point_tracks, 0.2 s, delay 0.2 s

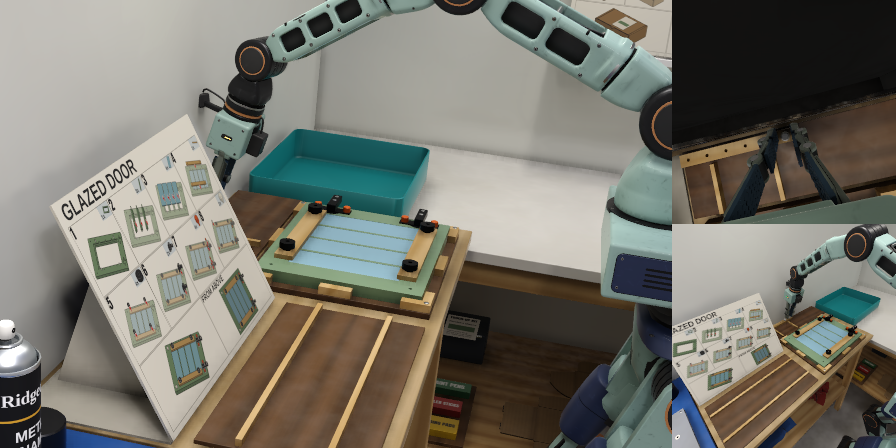R -216 -23 1848, -35 85 39, 22 -33 92, 23. Base. Camera 1534, 9 -93 -35
0: (228.7, 146.4, 1.801)
1: (201.7, 213.2, 1.828)
2: (210.2, 205.0, 1.868)
base: (0.000, 0.000, 0.000)

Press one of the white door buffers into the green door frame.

0: (228.7, 147.4, 1.802)
1: (203.1, 212.9, 1.835)
2: (208.9, 207.3, 1.862)
